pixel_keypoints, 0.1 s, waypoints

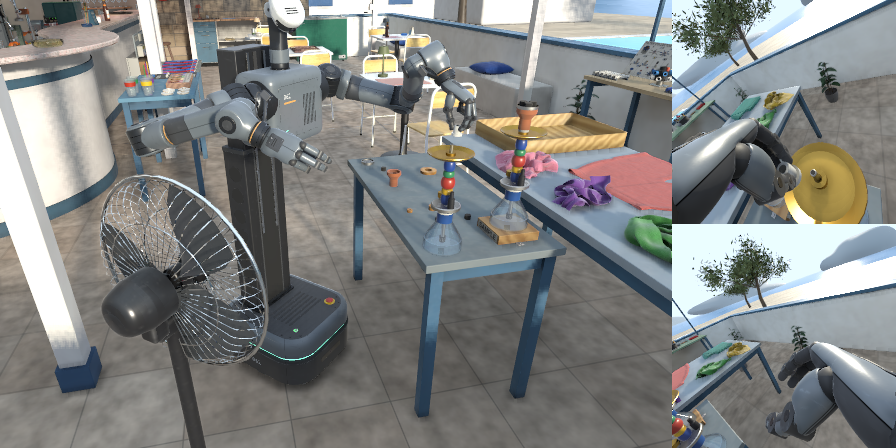R -44 -159 1160, 71 32 63, 51 39 -77, 46, tips 17 15 123, 26 78 125, 6 78 124, -13 40 67. L 365 -296 1426, -4 93 37, -86 -22 46, 12, tips 17 -34 123, 25 -62 124, 6 -63 124, -14 -43 56. Base. Camera 1492, -1 -89 -45

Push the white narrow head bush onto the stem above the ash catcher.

R443371500475396502489408497t500499500i500501499m500500500r500500500 L620299489611361487618362491t507463481i498522491m500519490r500500500 B500500500
